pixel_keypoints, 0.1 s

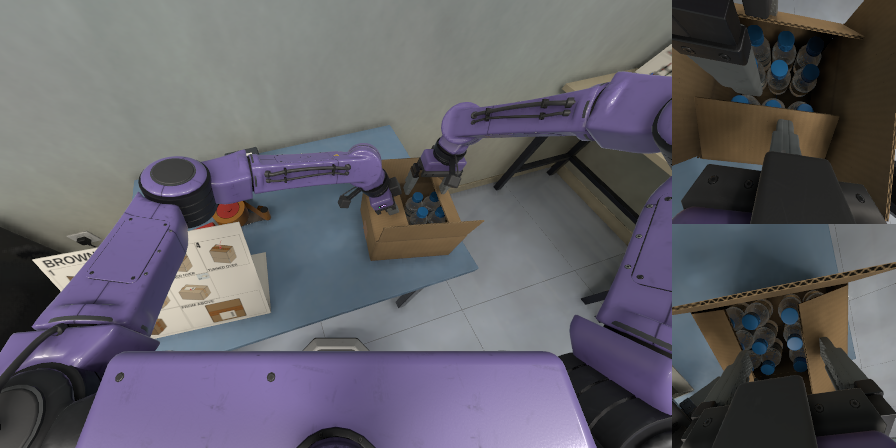R 248 -99 703, -9 50 86, 99 -3 12, 94. L 155 -40 697, 48 40 78, 8 87 -50, 0. Base. Head 0 60. Camera 757, 0 -50 -87

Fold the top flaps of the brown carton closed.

R592415547557458544595457537 L540451532556487528555478527 B500500500
